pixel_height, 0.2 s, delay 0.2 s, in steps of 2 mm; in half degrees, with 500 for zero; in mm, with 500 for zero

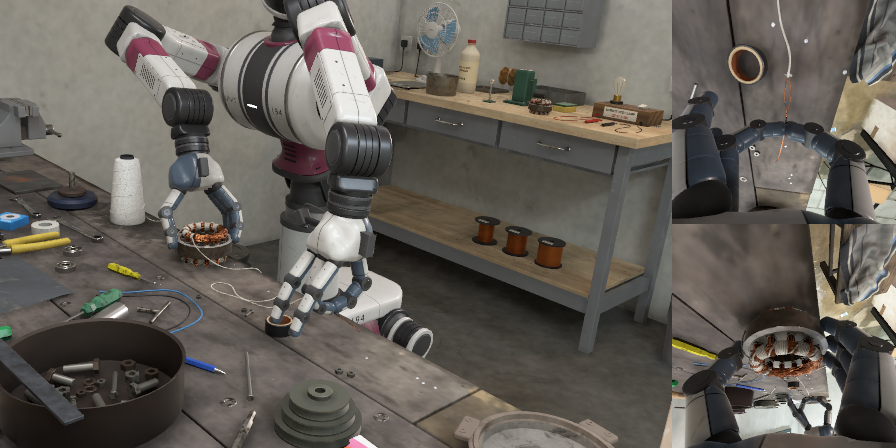R -202 433 1207, 20 91 -37, 88 0 47, 90, tips 0 -53 145, 23 48 147, 0 54 147, -23 52 147. L 28 432 929, -8 100 -6, 75 10 66, 0, tips 0 9 128, 23 -80 144, 0 -5 131, -23 -83 143. Camera 1321, 2 31 95, 100 -8 0

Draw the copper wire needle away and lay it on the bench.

R201236444500500500485t500519499i500490500m500489500r500490501 L365344433495504505500t500485489i500501501m500524481r500503502
